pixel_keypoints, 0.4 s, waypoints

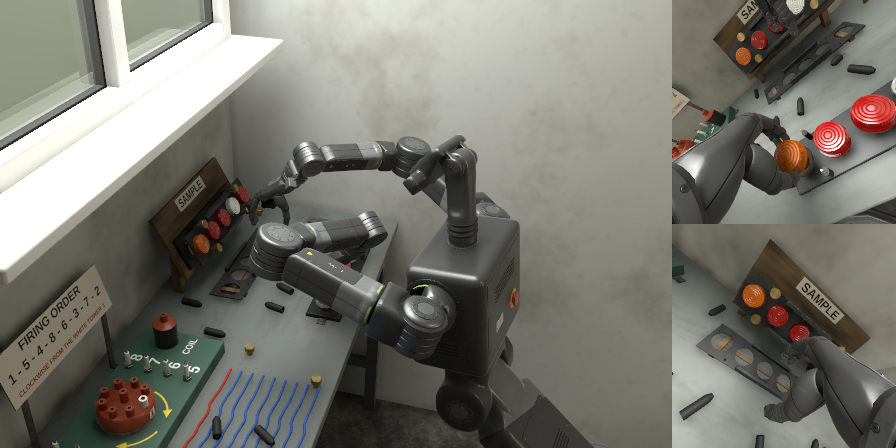R -180 -7 1911, -3 86 51, -97 -14 19, 73, tips 15 3 124, 24 90 126, 6 91 125, -10 40 66, -22 39 60. L -23 159 1798, -3 86 50, 97 15 -21, 44, tips 15 -17 124, 24 -76 125, 6 -76 125, -10 -43 56, -22 -42 51. Base. Camera 1132, 2 -86 -51

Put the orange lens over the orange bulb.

R433437500448498500419492499t500500500i500500500m500499500r500500500l500500500 L491535501499596502481590501t501485498i499508499m500507498r500500500l500500500 B500500500
